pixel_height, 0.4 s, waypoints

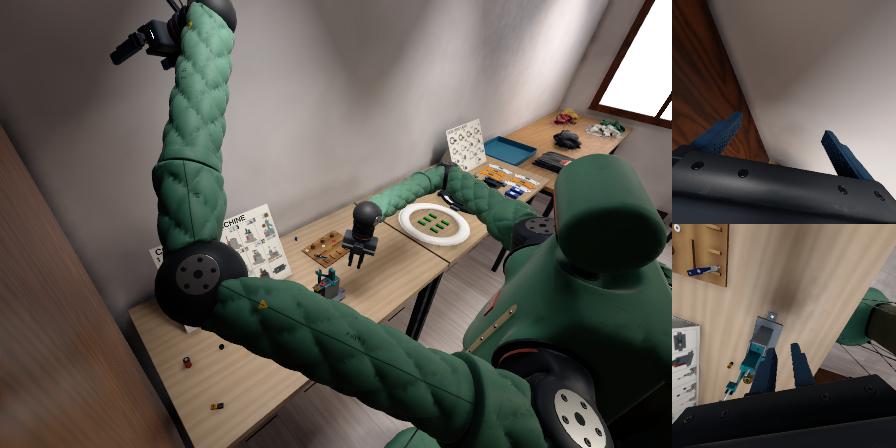R 114 778 807, -9 100 -2, 96 8 -26, 20. L -406 162 764, -85 46 24, 38 24 89, 110. Base. Camera 950, 4 60 80, 100 -6 0

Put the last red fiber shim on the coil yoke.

R360252167496564497508 L143060788500500500500 B500500500
